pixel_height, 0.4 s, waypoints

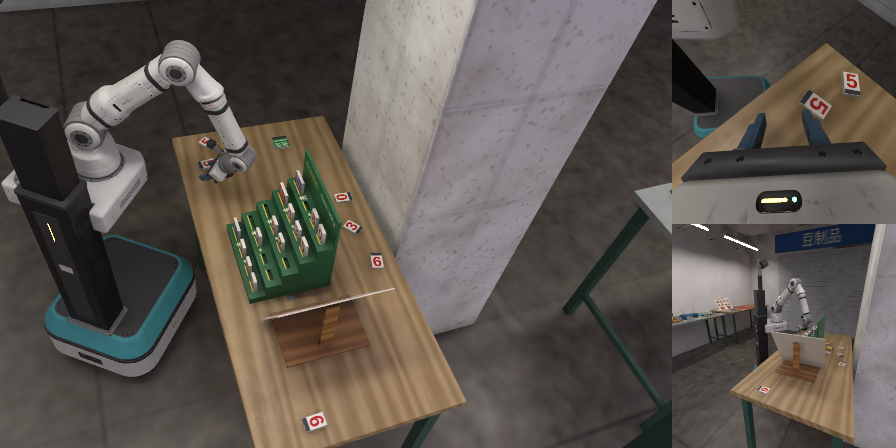R -274 1506 1449, -59 71 38, 37 -19 91, 52. Base. Camera 1572, 9 77 64, 99 -11 0

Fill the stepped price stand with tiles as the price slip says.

R208158052484429494500 B500500500
